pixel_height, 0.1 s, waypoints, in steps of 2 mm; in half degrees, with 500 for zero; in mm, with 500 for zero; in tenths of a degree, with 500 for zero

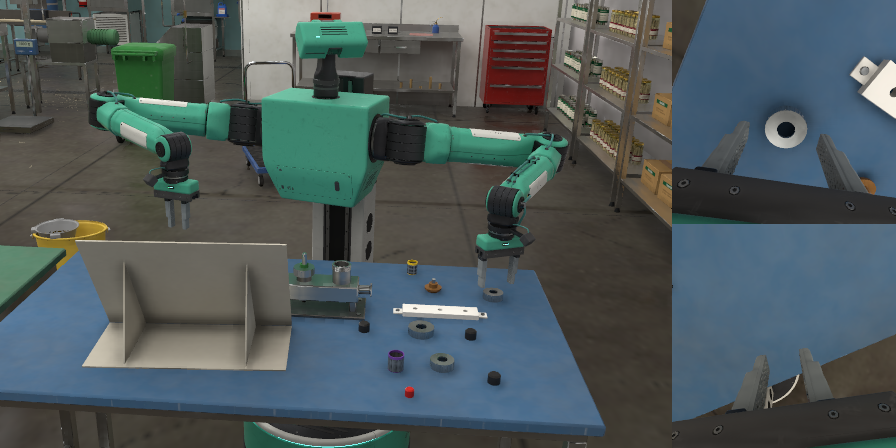R -408 662 1793, 0 100 0, -93 1 36, 33. L 415 743 1636, 0 100 0, -95 0 -31, 72. Base. Camera 1634, 1 34 94, 100 -2 0

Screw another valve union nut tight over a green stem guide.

R177222485501500501500 L493290430500501500500 B501500500
